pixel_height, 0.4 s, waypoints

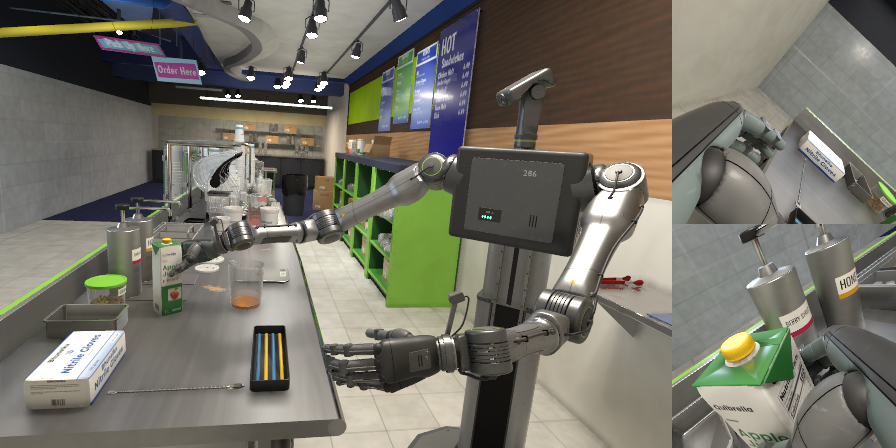R -503 419 1229, -59 56 -59, -71 0 70, 61, tips 18 16 148, 25 94 149, 5 95 149, -15 95 144, -33 90 130. L 55 375 727, -70 24 67, 69 0 72, 105, tips 18 6 148, 25 -117 149, 5 -117 149, -15 -118 145, -32 -114 127. Camera 559, 1 19 98, 100 -6 0

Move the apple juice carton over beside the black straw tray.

R167260167500500500485t502533493i499480497m500489498r500496500l500501500 L351342183t500500500i500499500m500500500r500500500l499496498
